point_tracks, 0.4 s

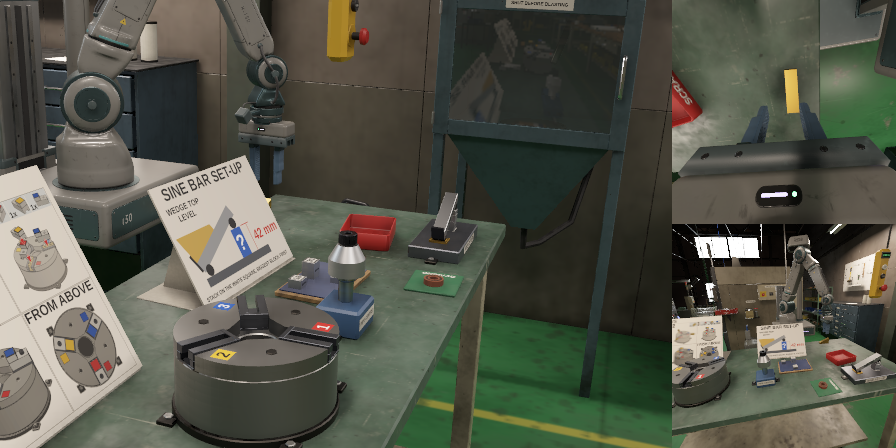R -148 -101 1742, -3 95 30, -92 -15 37, 42. Base. Camera 519, 4 -96 -29
0: (265.8, 120.1, 1.705)
1: (278.5, 177.6, 1.730)
2: (252.8, 173.9, 1.753)
base: (0.000, 0.000, 0.000)

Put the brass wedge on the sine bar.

0: (259.3, 127.2, 1.718)
1: (271.3, 184.4, 1.742)
2: (245.9, 180.5, 1.764)
